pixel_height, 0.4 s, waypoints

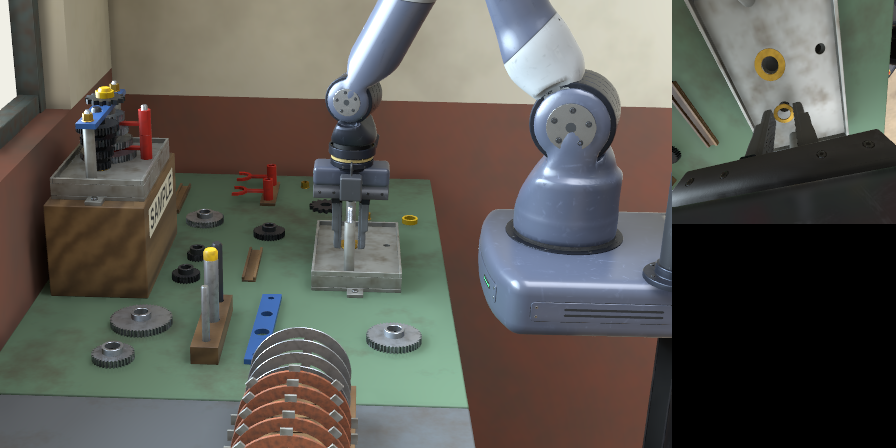R 32 614 1526, -1 100 0, 100 1 -3, 25. Camera 669, 1 36 93, 100 -2 0

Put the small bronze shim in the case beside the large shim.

R348244045501499499495
